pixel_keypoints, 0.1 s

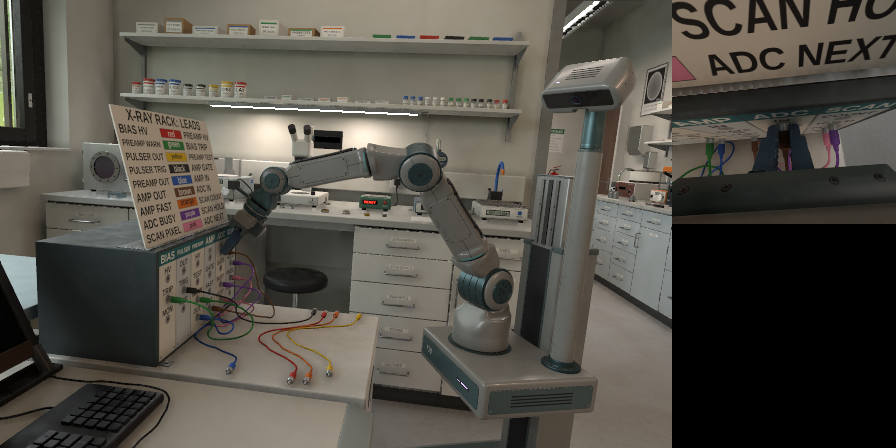R -283 65 1201, -61 77 20, 16 -13 98, 12. Base. Camera 439, 6 -99 -15

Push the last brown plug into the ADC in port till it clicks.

R417483501389537506391535496 B500500500
